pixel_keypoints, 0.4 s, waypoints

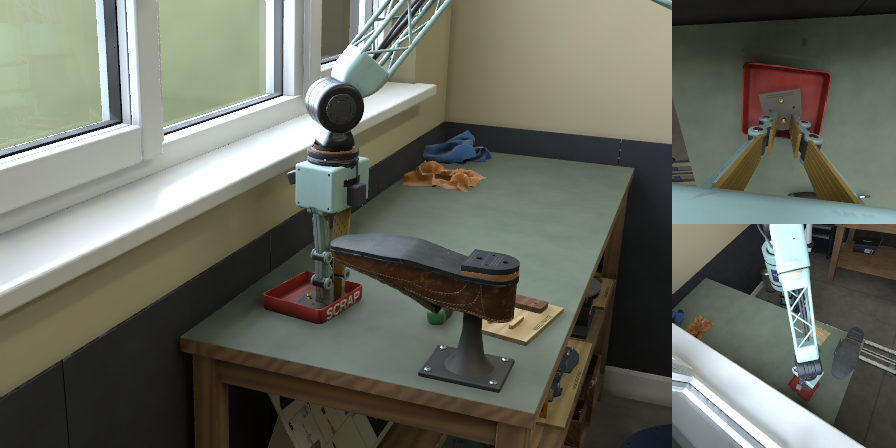R -10 117 1620, -2 95 31, 55 -25 80, 24. Base. Camera 1429, 2 -95 -31

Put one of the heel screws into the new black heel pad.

R495501500491597506496592494 B500500500
